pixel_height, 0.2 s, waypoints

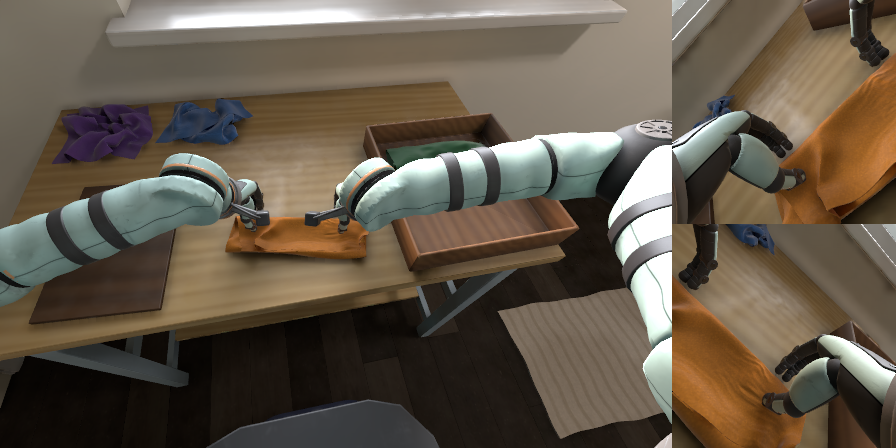R 31 473 316, -8 99 -8, -6 7 100, 26, tips 13 20 104, 18 59 105, 4 59 105. L -130 473 315, 8 99 -7, -5 -7 -100, 26, tips 13 -20 104, 18 -59 105, 3 -59 105. Base. Camera 491, 4 84 54, 100 -5 0

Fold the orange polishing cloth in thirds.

R340220016499500500501t500500500i500500500m500500500 L255218016499500500501t500500500i500500500m500500500 B500500500
